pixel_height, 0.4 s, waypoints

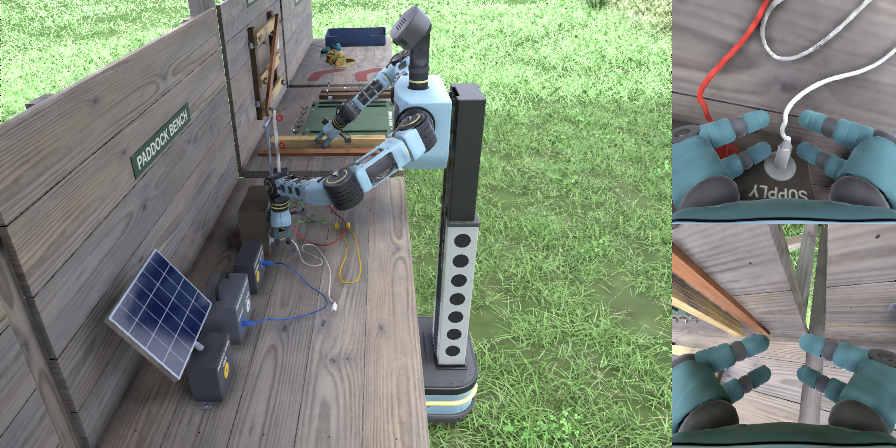R -101 831 2185, -59 71 38, -37 18 -91, 25, tips 19 -20 109, 19 21 109, -19 21 109, -19 -21 110. L -213 948 1561, -2 100 0, 14 1 -99, 25, tips 19 20 109, 19 -20 109, -19 -21 109, -19 21 109. Base. Camera 977, -2 49 87, 100 4 0

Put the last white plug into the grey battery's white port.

R318142145500500500500t500500500i500500500m500500500r500499500 L289234061501498505499t500500500i500500500m500500500r500500500 B500500500
